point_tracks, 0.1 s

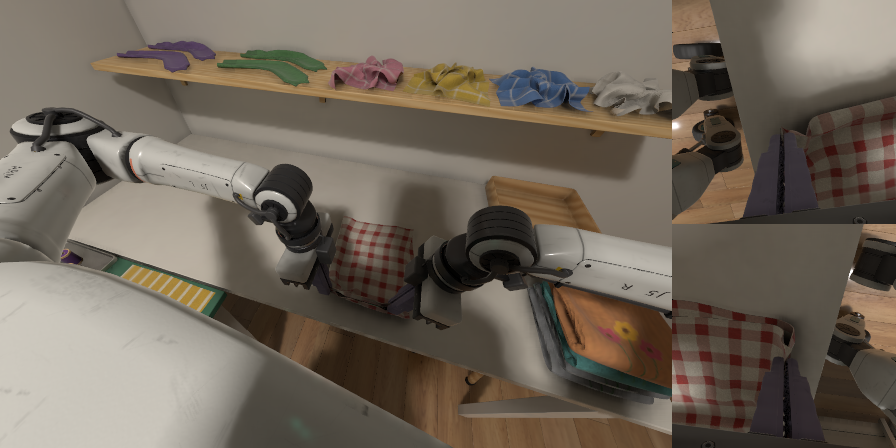R 121 167 455, -24 58 78, -30 72 -62, 3. L -24 135 482, 17 68 71, 29 -73 62, 3. Base. Head 24 49. Camera 1285, 0 -65 -76
0: (428.0, 283.4, 0.362)
1: (395.2, 299.7, 0.463)
2: (393.7, 310.3, 0.448)
10: (309.9, 253.3, 0.397)
11: (325.5, 281.1, 0.489)
12: (322.0, 290.6, 0.475)
base: (0.000, 0.000, 0.000)
head: (0.418, 0.860)

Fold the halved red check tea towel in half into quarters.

0: (428.4, 279.6, 0.360)
1: (395.9, 296.8, 0.461)
2: (394.4, 308.3, 0.446)
10: (309.7, 249.8, 0.396)
11: (325.6, 279.3, 0.487)
12: (322.6, 287.6, 0.474)
